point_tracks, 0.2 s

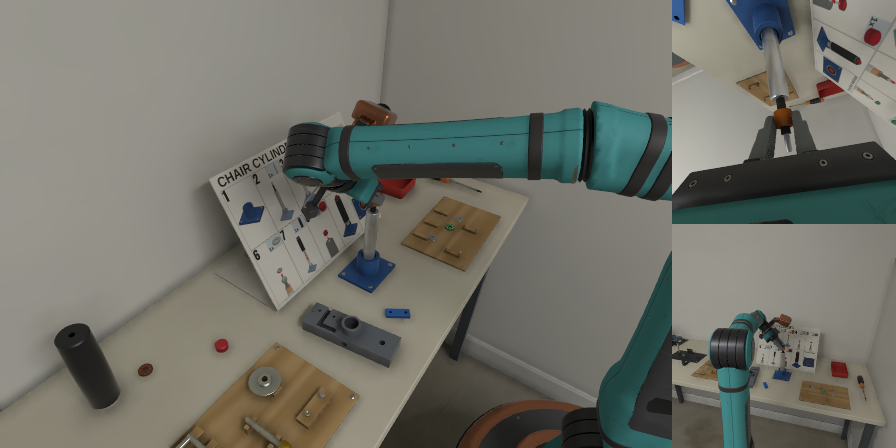R 73 -55 850, 50 24 83, -71 -44 55, 23. Base. Camera 1455, 3 -80 -60
0: (342.6, 175.8, 0.750)
1: (379.7, 200.0, 0.839)
2: (363.4, 191.3, 0.862)
base: (0.000, 0.000, 0.000)

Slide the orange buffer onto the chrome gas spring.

0: (342.7, 184.3, 0.760)
1: (374.8, 205.0, 0.855)
2: (367.3, 201.0, 0.866)
